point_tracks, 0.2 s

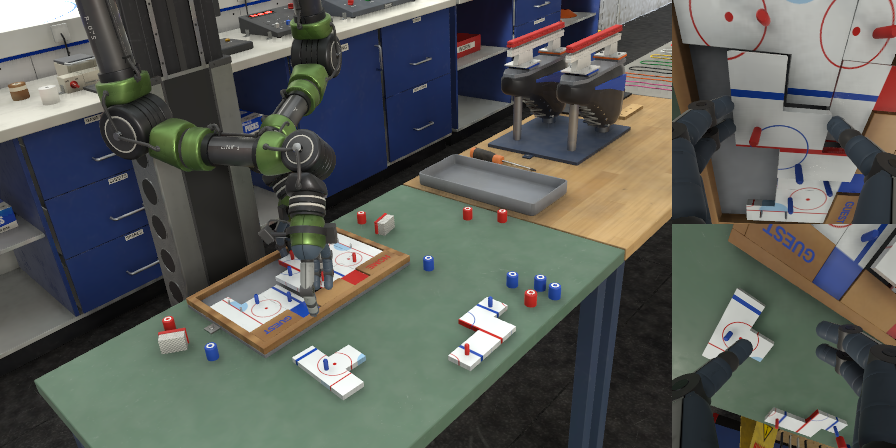R -31 119 1076, 11 88 45, 16 -47 87, 58, tips 0 -38 145, 12 37 147, -12 37 146. L -66 69 1309, 11 89 45, 69 26 -67, 83, tips 0 49 145, 12 -52 147, -12 -52 147. Base. Camera 693, -10 -88 -46
0: (307.3, 231.2, 1.021)
1: (312.1, 306.2, 1.042)
2: (320.9, 280.4, 1.110)
3: (0.000, -0.038, 0.145)
4: (0.012, 0.037, 0.147)
5: (-0.012, 0.037, 0.146)
10: (295.3, 204.3, 1.255)
11: (320.1, 263.7, 1.274)
12: (287.3, 249.2, 1.344)
13: (0.000, 0.049, 0.145)
14: (0.012, -0.052, 0.147)
15: (-0.012, -0.052, 0.147)
base: (0.000, 0.000, 0.000)

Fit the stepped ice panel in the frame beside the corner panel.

0: (307.3, 231.2, 1.021)
1: (312.1, 306.3, 1.042)
2: (320.8, 280.3, 1.110)
5: (-0.012, 0.037, 0.147)
10: (294.6, 205.4, 1.257)
11: (318.1, 263.3, 1.280)
12: (290.1, 251.5, 1.340)
13: (0.000, 0.025, 0.142)
14: (0.012, -0.031, 0.146)
15: (-0.012, -0.032, 0.146)
